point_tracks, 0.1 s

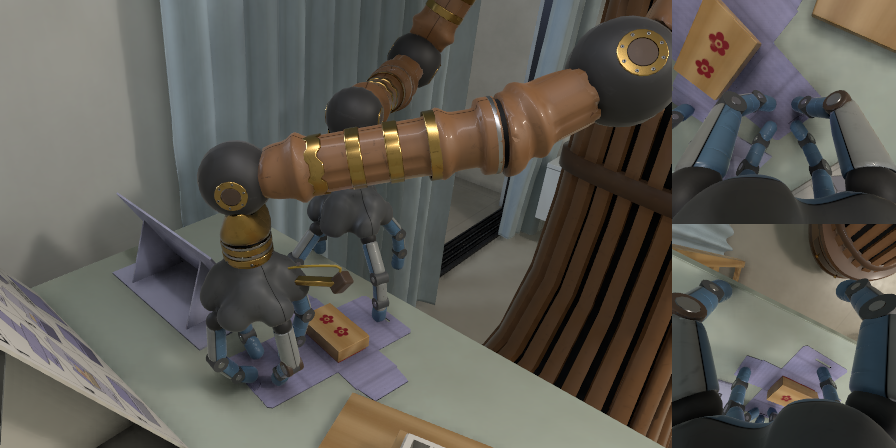R 19 87 950, -3 85 52, 47 47 -74, 180, tips 0 -100 179, 100 0 179, 0 100 179, -101 0 179. L -94 185 768, 5 83 55, 61 41 -67, 38, tips 0 29 179, 29 0 179, 0 -29 178, -27 1 177. Camera 568, 4 -87 -50
0: (349.0, 213.4, 0.887)
1: (319.2, 244.9, 1.024)
2: (377.5, 310.1, 0.875)
3: (0.000, -0.100, 0.179)
4: (0.100, 0.000, 0.179)
5: (0.000, 0.100, 0.179)
6: (-0.101, 0.000, 0.179)
10: (254.5, 292.2, 0.702)
11: (277.5, 372.3, 0.748)
12: (254.9, 347.8, 0.787)
13: (0.000, 0.029, 0.179)
14: (0.029, 0.000, 0.179)
15: (0.000, -0.029, 0.178)
16: (-0.027, 0.001, 0.177)

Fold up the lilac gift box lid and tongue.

0: (347.7, 222.1, 0.889)
1: (321.7, 249.6, 1.026)
2: (374.6, 314.6, 0.892)
5: (-0.005, 0.094, 0.181)
6: (-0.093, 0.002, 0.181)
10: (253.6, 292.4, 0.700)
11: (276.8, 372.7, 0.747)
12: (254.2, 348.2, 0.786)
14: (0.030, 0.000, 0.180)
15: (0.000, -0.029, 0.179)
16: (-0.025, 0.000, 0.177)
